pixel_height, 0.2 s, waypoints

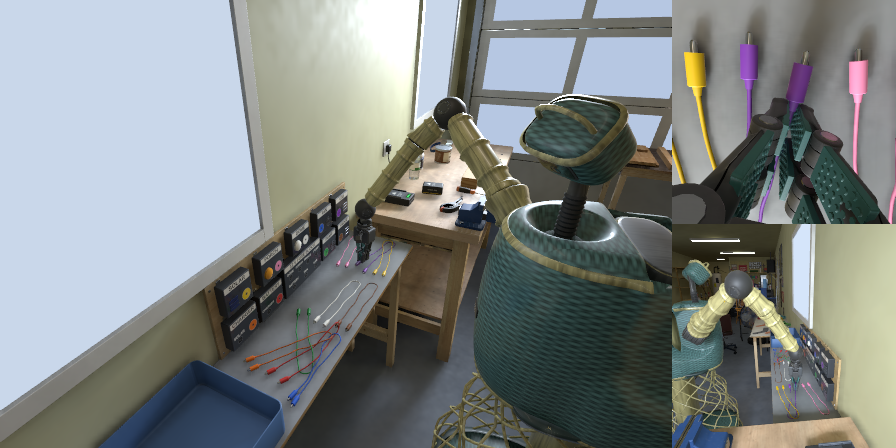R 99 905 1351, -3 100 -4, -76 1 64, 5. Base. Camera 942, -1 48 88, 100 2 0

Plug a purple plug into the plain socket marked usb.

R361251071500521499495 B500500500
